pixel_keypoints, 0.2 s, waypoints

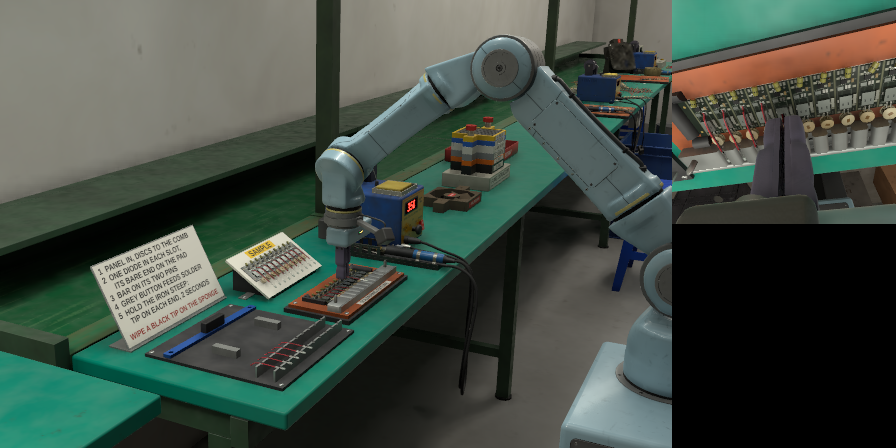R 12 84 1515, -1 96 28, 45 -25 86, 1. Base. Camera 546, 1 -96 -28

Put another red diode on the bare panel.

R505476501502574503506570500 B500500500
